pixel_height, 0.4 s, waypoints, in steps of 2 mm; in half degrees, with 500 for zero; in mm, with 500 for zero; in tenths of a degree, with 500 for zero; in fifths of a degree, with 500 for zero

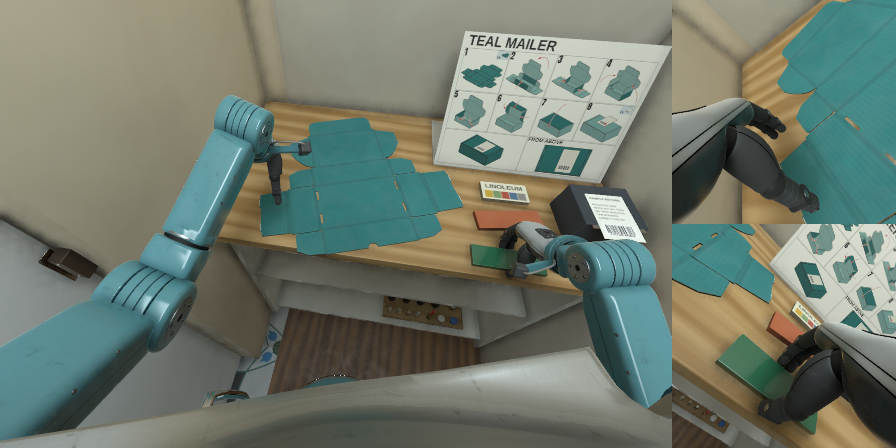R 364 538 270, 0 100 2, 19 -2 98, 51, tips 15 13 125, 21 79 125, 4 80 125. L -133 483 429, 3 98 -17, 16 -17 -97, 89, tips 16 5 124, 21 -99 125, 4 -99 125. Base. Head -8 57. Camera 1394, 0 83 55, 100 0 0

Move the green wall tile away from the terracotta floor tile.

R508256428500499500481t501515498i500488499m500493499 L276182456501500500500t500500500m500500500 B500500500 E501500
